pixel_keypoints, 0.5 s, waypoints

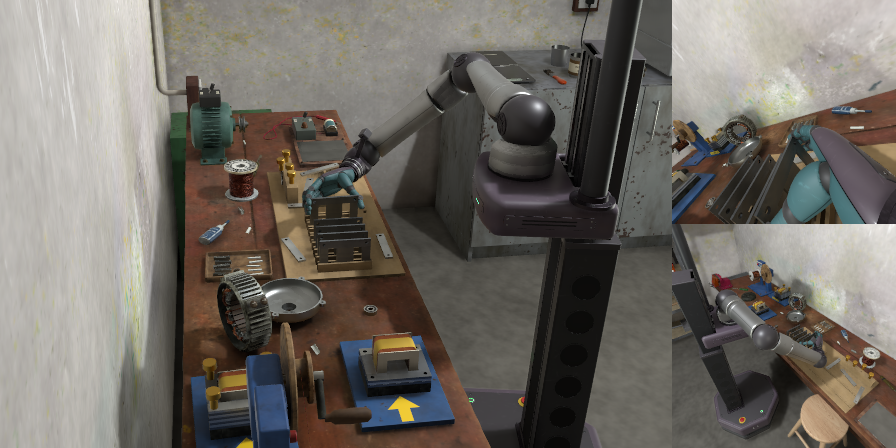R -2 -46 2015, 13 75 -65, -98 -2 -21, 96, tips 14 -19 119, 20 114 118, 4 111 121, -13 110 120, -28 108 99. Base. Camera 994, 2 -89 -46

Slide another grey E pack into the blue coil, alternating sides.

R486400511513464530468465530t501505501i501491504m500500500r500498501l500500500 B500500500
